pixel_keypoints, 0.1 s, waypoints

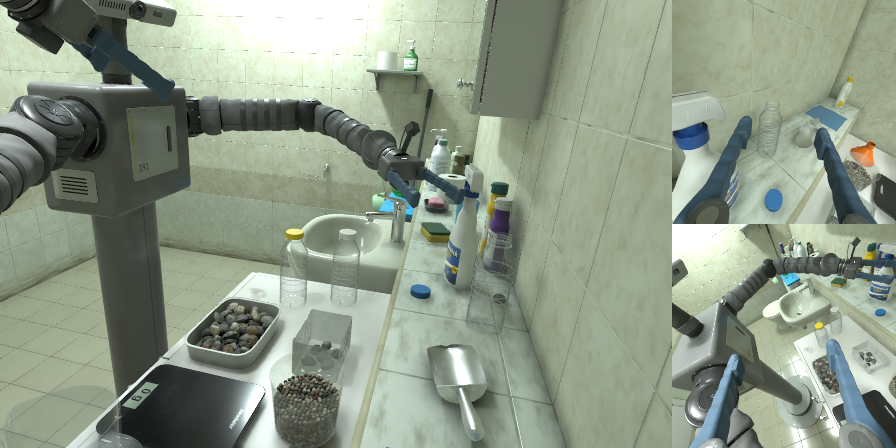R -312 -229 637, 23 22 95, 85 42 -31, 124. L 205 -56 853, 39 51 -76, -91 8 -42, 96. Camera 430, 6 -95 -32

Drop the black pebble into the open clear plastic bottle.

R230195500264254500330298500 L575495430607549429637529469
